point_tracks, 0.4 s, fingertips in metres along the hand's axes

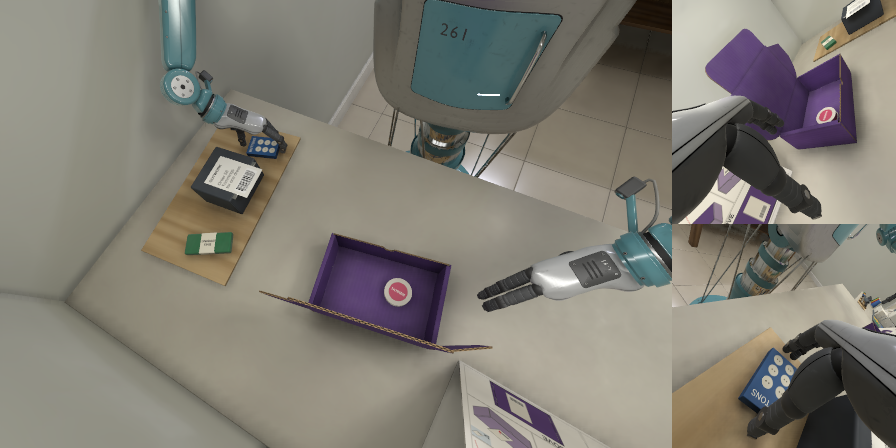R -189 -207 782, 12 37 92, 98 12 -18, 96, tips 16 -9 124, 21 102 125, 4 102 126. L 286 99 472, -7 41 91, 95 -24 18, 96, tips 15 12 123, 21 -106 124, 4 -106 126. Base. Camera 657, -10 -37 -93
0: (243.2, 110.0, 0.671)
1: (241.1, 141.5, 0.792)
2: (283.1, 144.6, 0.772)
3 thumb: (0.016, -0.009, 0.124)
4 index: (0.021, 0.102, 0.125)
5 middle: (0.004, 0.102, 0.126)
10: (580.0, 264.4, 0.363)
11: (548.6, 276.3, 0.483)
12: (486.0, 297.2, 0.461)
13 thumb: (0.015, 0.012, 0.123)
14 index: (0.021, -0.106, 0.124)
15 middle: (0.004, -0.106, 0.126)
base: (0.000, 0.000, 0.000)

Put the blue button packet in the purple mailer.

0: (244.0, 111.7, 0.676)
1: (241.7, 142.7, 0.797)
2: (283.5, 145.9, 0.776)
3 thumb: (0.016, -0.010, 0.124)
4 index: (0.021, 0.102, 0.126)
10: (579.8, 264.5, 0.363)
11: (548.5, 276.3, 0.483)
12: (485.9, 297.2, 0.462)
